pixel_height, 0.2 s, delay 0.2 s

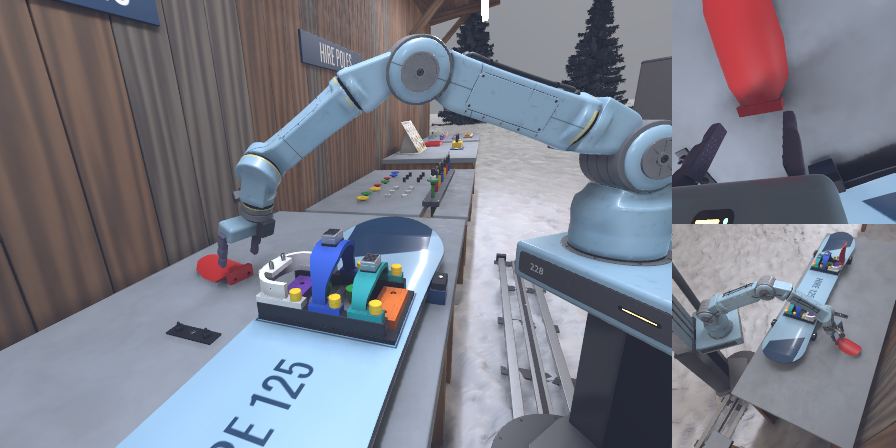R -204 262 693, -28 93 22, 63 1 78, 70. Base. Camera 325, -2 30 95, 100 7 0

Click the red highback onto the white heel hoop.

R250256043501501500500 B500500500
